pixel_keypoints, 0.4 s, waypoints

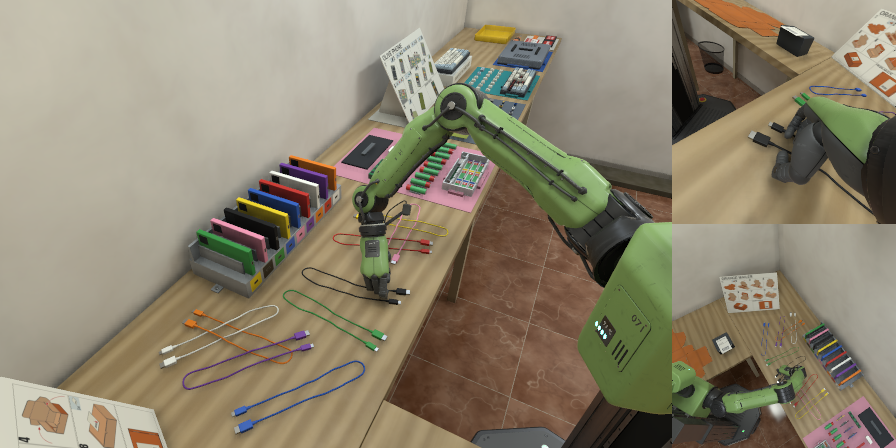R 122 157 1043, 24 77 58, -19 63 -75, 12, tips 17 27 106, 18 66 108, 6 43 74, -10 40 66. Base. Camera 789, -2 -78 -63

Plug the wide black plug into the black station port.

R541544503550589506547607501t500500500i500500500m500500500r500500500 B500500500
